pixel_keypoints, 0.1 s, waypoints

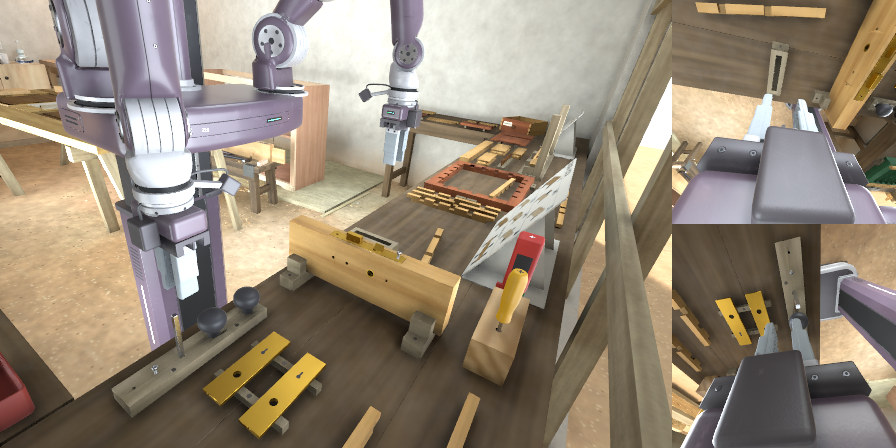R -224 84 501, -7 89 46, -82 -31 48, 24. L 138 -159 835, -7 89 45, -57 33 -75, 34. Base. Camera 504, 7 -89 -45

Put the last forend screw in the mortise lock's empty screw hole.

R295557518320669520302647518 L564321500551403499561396499 B500500500
